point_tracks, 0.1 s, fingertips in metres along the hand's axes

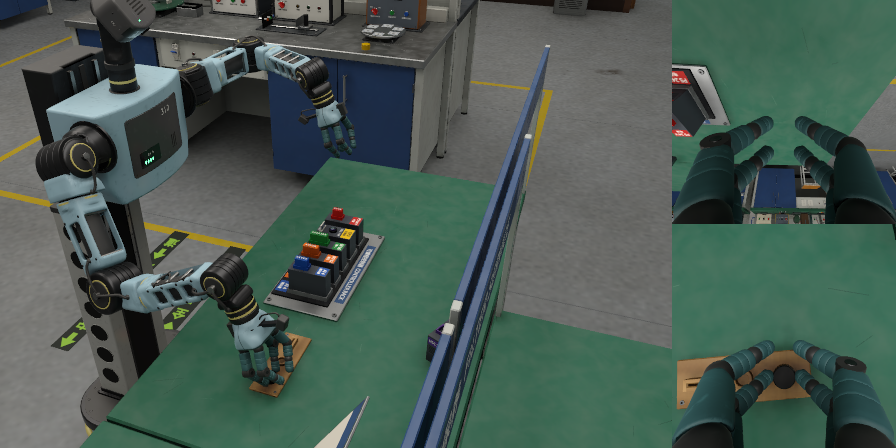R -114 285 1239, 40 86 33, -44 49 -76, 18, tips 19 -17 131, 19 17 131, -19 20 132, -19 -19 132. L 24 -207 1764, 39 84 38, 31 -51 80, 21, tips 19 19 131, 19 -19 131, -19 -19 131, -19 19 131. Base. Camera 939, -1 -84 -54
0: (247.9, 321.0, 1.199)
1: (280.4, 365.0, 1.253)
2: (270.3, 378.2, 1.224)
3 thumb: (0.019, -0.017, 0.131)
4 index: (0.019, 0.017, 0.131)
5 middle: (-0.019, 0.020, 0.132)
6 ring: (-0.019, -0.019, 0.132)
10: (326.2, 107.7, 1.718)
11: (345.9, 144.2, 1.781)
12: (341.3, 150.6, 1.748)
13 thumb: (0.019, 0.019, 0.131)
14 index: (0.019, -0.019, 0.131)
15 middle: (-0.019, -0.019, 0.131)
16 ring: (-0.019, 0.019, 0.131)
base: (0.000, 0.000, 0.000)

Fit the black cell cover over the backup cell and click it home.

0: (247.7, 318.2, 1.196)
1: (280.3, 362.3, 1.250)
2: (270.1, 375.7, 1.221)
5 middle: (-0.019, 0.015, 0.131)
6 ring: (-0.019, -0.016, 0.131)
10: (326.3, 107.7, 1.718)
11: (345.9, 144.3, 1.781)
12: (341.4, 150.6, 1.748)
13 thumb: (0.019, 0.018, 0.131)
16 ring: (-0.019, 0.019, 0.132)
